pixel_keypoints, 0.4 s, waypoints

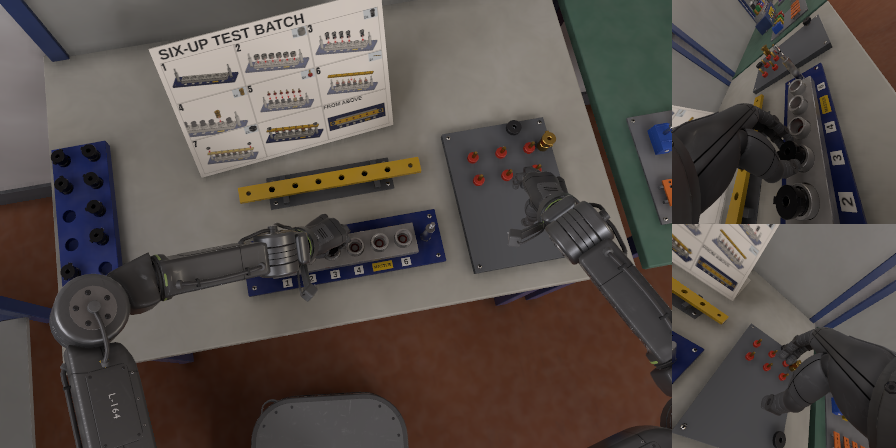R 322 -37 1029, 0 25 97, -6 -97 25, 52, tips 13 7 105, 20 71 105, 6 72 105, -8 33 56, -18 32 50. L -9 45 1141, 1 25 97, -81 57 -14, 21, tips 13 -22 104, 20 -55 105, 5 -55 105, -8 -36 47, -18 -35 43. Base. Camera 1170, 0 -25 -97

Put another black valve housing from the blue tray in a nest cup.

R708433500687497500682437500t500500500i500500500m500500500r500500500l500500500 L492509485483542486503520487t500503500i500497500m500496500r500500500l500500500 B500500500
